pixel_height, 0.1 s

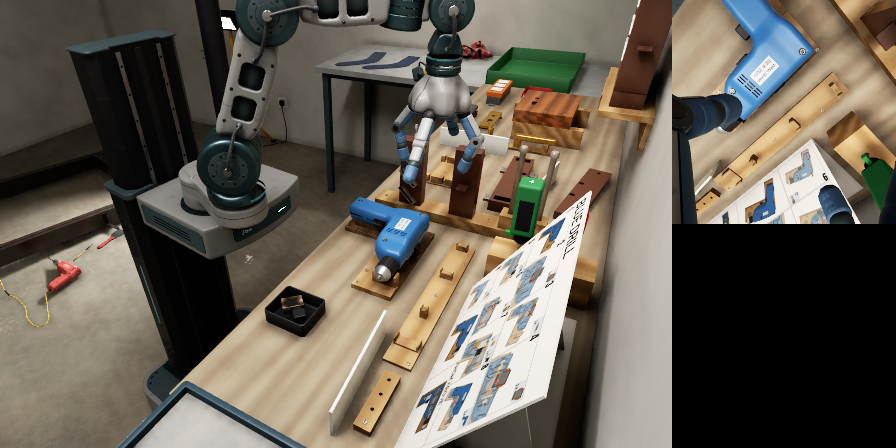R 172 377 789, -2 100 -2, 87 1 -50, 95, tips 0 -57 158, 124 0 138, 0 57 157, -124 0 138. Base. Camera 624, -2 55 83, 100 3 0

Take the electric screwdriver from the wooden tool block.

R433158245500500500501t500500500i500500500m500500500r500500500 B537500500
